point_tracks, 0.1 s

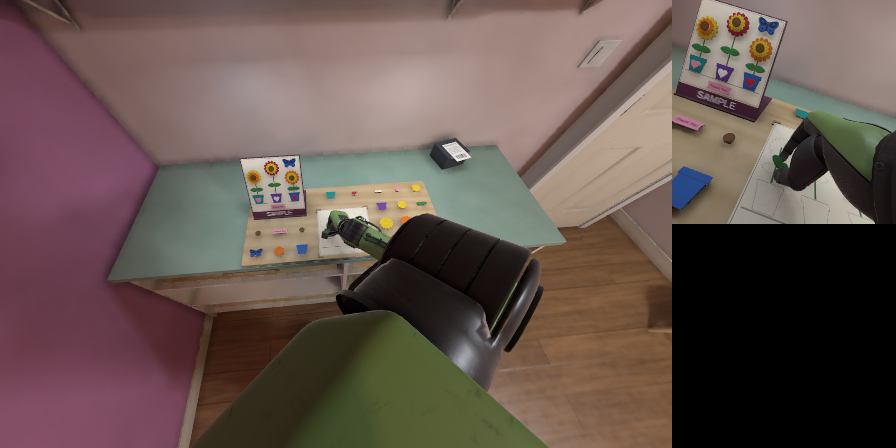R -25 24 836, -32 47 82, -4 -87 48, 4, tips 13 33 124, 16 60 125, 6 43 68, -10 41 61. Base. Head -46 57. Camera 756, 0 -54 -84
0: (339.1, 213.2, 0.737)
1: (328.3, 232.3, 0.830)
2: (328.1, 226.6, 0.842)
3: (0.013, 0.033, 0.124)
4: (0.016, 0.060, 0.125)
5: (0.006, 0.043, 0.068)
6: (-0.010, 0.041, 0.061)
base: (0.000, 0.000, 0.000)
head: (-0.807, 1.003)

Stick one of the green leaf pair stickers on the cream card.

0: (338.4, 214.2, 0.742)
1: (327.6, 232.7, 0.836)
2: (327.5, 227.9, 0.845)
3: (0.013, 0.037, 0.123)
4: (0.016, 0.057, 0.124)
5: (0.006, 0.044, 0.068)
